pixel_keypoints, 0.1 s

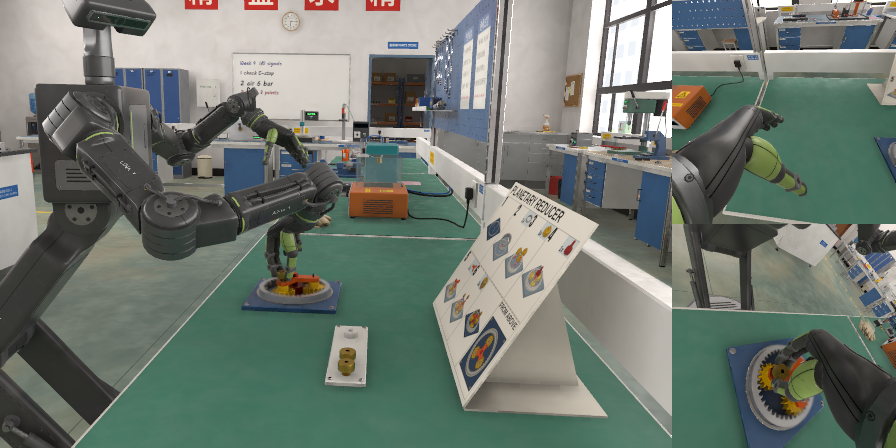R -110 99 1171, -2 98 21, -65 -17 74, 21, tips 16 28 125, 24 63 126, 6 63 126, -10 40 66, -21 39 59. L -142 -179 1596, 16 93 -34, -95 5 -32, 96, tips 15 12 123, 21 -106 124, 4 -106 125, -13 -107 122, -28 -104 102. Base. Camera 399, 2 -98 -20

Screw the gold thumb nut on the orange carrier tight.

R446485500450572504443567496t500508498i499496499m500498499r500500499l500500500 L444350500 B500500500
